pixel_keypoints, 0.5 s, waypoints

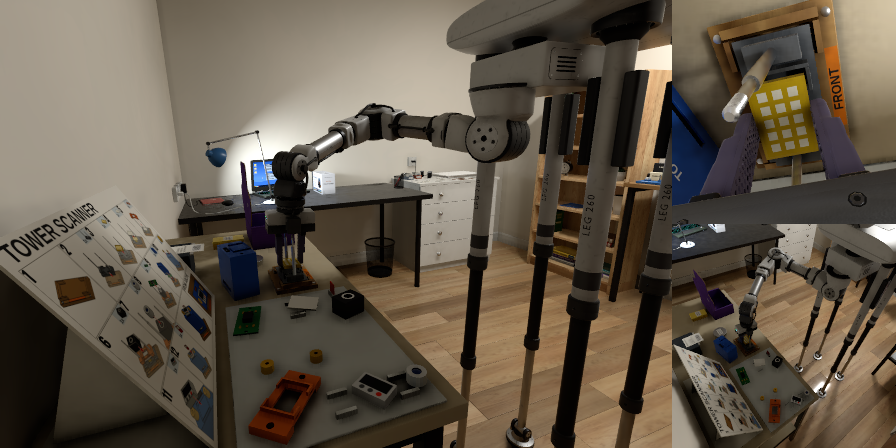R -112 85 835, -4 96 27, 94 -6 32, 39. Base. Camera 1160, -3 -97 -24

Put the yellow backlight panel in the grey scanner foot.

R454485503444557504464554501 B500500500
